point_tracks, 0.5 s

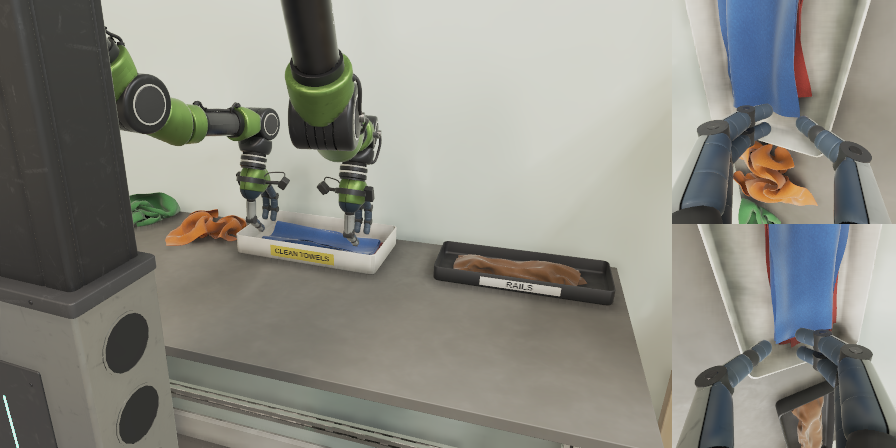R 51 22 1268, 13 77 62, 36 -62 70, 26, tips 0 -22 145, 12 21 146, -12 21 147. L -172 -10 1353, 13 77 62, -36 62 -70, 26, tips 0 22 146, 12 -21 147, -12 -21 147. Base. Camera 566, 0 -93 -37
0: (351.8, 189.8, 1.193)
1: (354.1, 239.2, 1.252)
2: (360.8, 226.2, 1.284)
3: (0.000, -0.022, 0.145)
4: (0.012, 0.021, 0.146)
5: (-0.012, 0.021, 0.147)
10: (253.0, 178.1, 1.279)
11: (259.4, 224.8, 1.337)
12: (267.9, 213.1, 1.369)
13: (0.000, 0.022, 0.146)
14: (0.012, -0.021, 0.147)
15: (-0.012, -0.021, 0.147)
base: (0.000, 0.000, 0.000)

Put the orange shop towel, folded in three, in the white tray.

0: (345.9, 182.2, 1.153)
1: (350.5, 231.1, 1.220)
2: (357.5, 216.0, 1.251)
4: (0.012, 0.022, 0.146)
10: (244.7, 170.8, 1.239)
11: (253.8, 217.2, 1.305)
12: (262.7, 203.2, 1.337)
13: (0.000, 0.023, 0.146)
14: (0.012, -0.022, 0.147)
15: (-0.012, -0.022, 0.147)
